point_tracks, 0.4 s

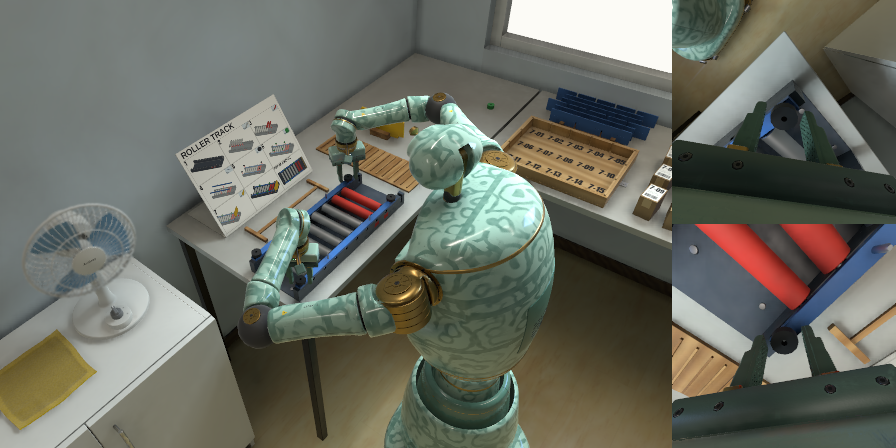R 40 -158 1811, 6 72 69, -96 23 -16, 41. L -97 151 1492, 5 72 69, -100 0 7, 41. Base. Camera 1998, -5 -73 -69
0: (345.6, 146.2, 1.728)
1: (355.9, 173.7, 1.815)
2: (338.4, 177.6, 1.806)
10: (295.4, 247.8, 1.409)
11: (288.6, 277.8, 1.494)
12: (310.7, 278.0, 1.490)
base: (0.000, 0.000, 0.000)

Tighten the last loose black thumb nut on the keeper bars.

0: (345.7, 146.4, 1.728)
1: (350.2, 175.2, 1.812)
2: (344.2, 176.5, 1.809)
10: (295.3, 247.7, 1.408)
11: (295.8, 277.8, 1.492)
12: (303.4, 277.9, 1.491)
